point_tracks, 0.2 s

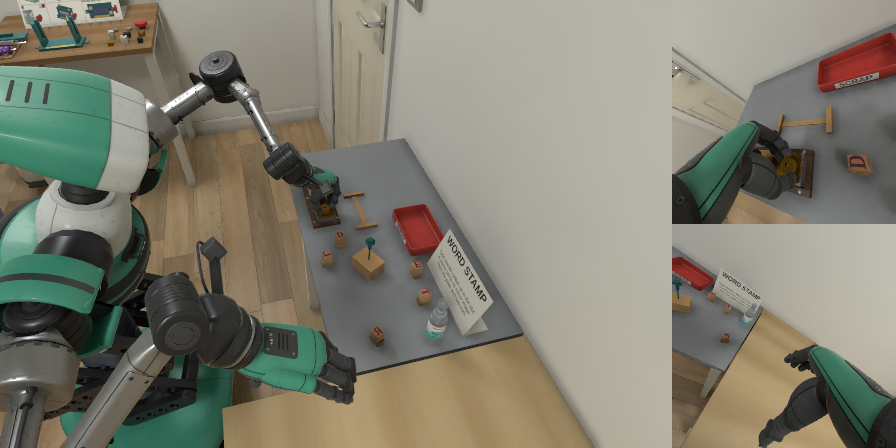R -47 201 557, 1 69 72, 99 -8 6, 96, tips 15 -12 123, 21 106 124, 4 106 125, -13 107 122, -28 104 102. L -29 -43 1044, 0 69 72, -66 54 -52, 21, tips 15 -29 125, 23 -65 126, 6 -66 126, -10 -40 66, -22 -39 60. Camera 765, -1 -69 -72
0: (291.8, 328.6, 0.470)
1: (255.4, 379.6, 0.553)
2: (343.1, 370.7, 0.560)
3: (0.015, -0.012, 0.123)
4: (0.021, 0.106, 0.124)
5: (0.004, 0.106, 0.125)
6: (-0.013, 0.107, 0.122)
7: (-0.028, 0.104, 0.102)
10: (322.5, 167.8, 0.957)
11: (317.9, 210.2, 1.033)
12: (329.0, 201.5, 1.055)
13: (0.015, -0.029, 0.125)
14: (0.023, -0.065, 0.126)
15: (0.006, -0.066, 0.126)
16: (-0.010, -0.040, 0.066)
17: (-0.022, -0.039, 0.060)

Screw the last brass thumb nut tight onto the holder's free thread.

0: (291.0, 328.0, 0.470)
1: (254.9, 379.2, 0.553)
2: (342.6, 370.2, 0.560)
10: (322.6, 167.7, 0.958)
11: (319.2, 207.1, 1.042)
12: (327.6, 204.3, 1.049)
13: (0.017, -0.049, 0.118)
14: (0.022, -0.057, 0.123)
15: (0.006, -0.058, 0.122)
16: (-0.010, -0.040, 0.063)
17: (-0.021, -0.039, 0.058)
